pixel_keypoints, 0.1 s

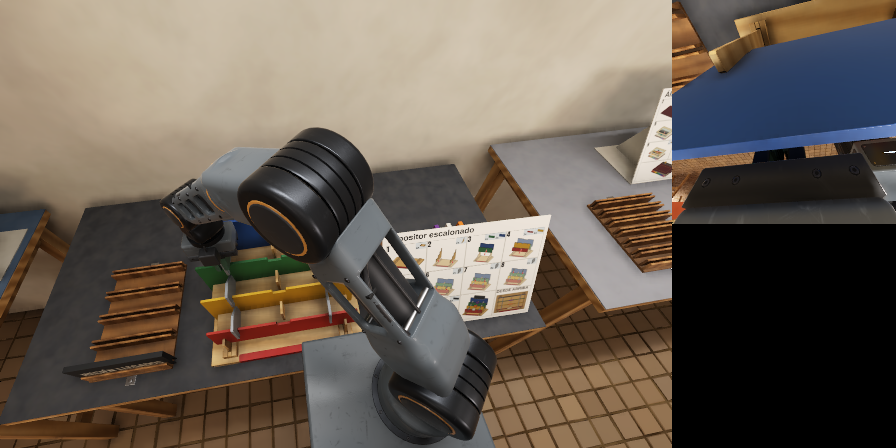R -255 83 678, 1 62 78, 99 -13 10, 6. Base. Camera 848, 0 -58 -81

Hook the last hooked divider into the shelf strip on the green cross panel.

R368505502378556500396552503 B500500500
